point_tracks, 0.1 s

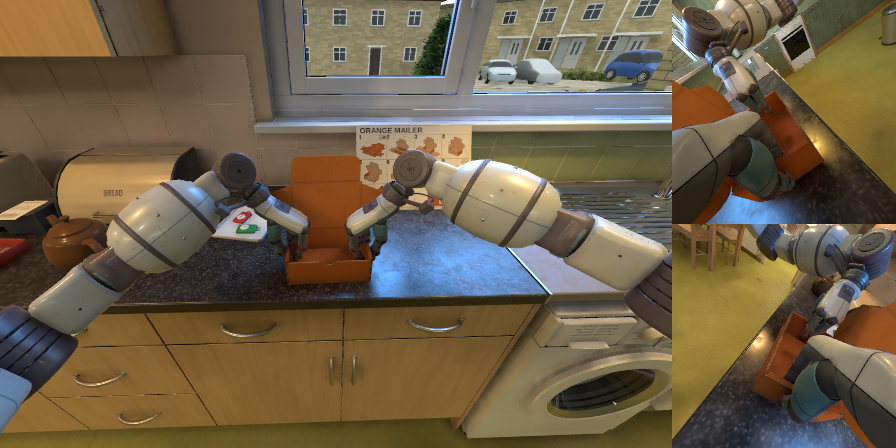R 80 84 679, 9 83 56, -100 7 5, 0, tips 19 46 153, 25 69 154, 9 57 77. L -116 84 684, -2 83 56, -100 -1 -2, 0, tips 22 -43 154, 25 -66 153, 9 -58 77. Base. Head 0 34. Camera 490, 0 -83 -56
0: (364.4, 216.7, 0.612)
1: (369.3, 254.8, 0.678)
2: (361.7, 255.3, 0.679)
3: (0.019, 0.046, 0.153)
4: (0.025, 0.069, 0.154)
5: (0.009, 0.057, 0.077)
10: (287.2, 216.5, 0.616)
11: (287.3, 254.5, 0.684)
12: (294.9, 254.6, 0.684)
13: (0.022, -0.043, 0.154)
14: (0.025, -0.066, 0.153)
15: (0.009, -0.058, 0.077)
base: (0.000, 0.000, 0.000)
head: (-0.001, 0.593)

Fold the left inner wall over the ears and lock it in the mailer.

0: (365.1, 217.6, 0.616)
1: (369.9, 255.4, 0.682)
2: (362.3, 255.9, 0.683)
3: (0.024, 0.061, 0.148)
4: (0.027, 0.057, 0.149)
5: (0.009, 0.057, 0.078)
10: (286.3, 217.4, 0.620)
11: (287.0, 255.2, 0.688)
12: (294.5, 255.2, 0.688)
13: (0.021, -0.059, 0.149)
14: (0.027, -0.055, 0.148)
15: (0.009, -0.056, 0.079)
head: (-0.003, 0.593)
